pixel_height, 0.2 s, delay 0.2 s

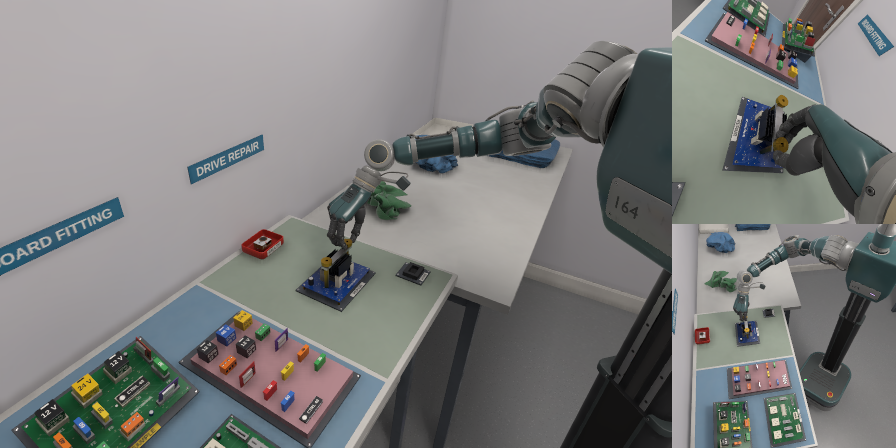R 35 581 850, 0 100 2, -79 1 -61, 18, tips 15 33 124, 24 66 125, 6 66 125, -10 41 57, -21 41 52. Base. Camera 681, 0 53 85, 100 -1 0

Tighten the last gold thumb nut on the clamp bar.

R347239101500593501485t502516495i499492498m500493498r499503498l500501498 B500500500
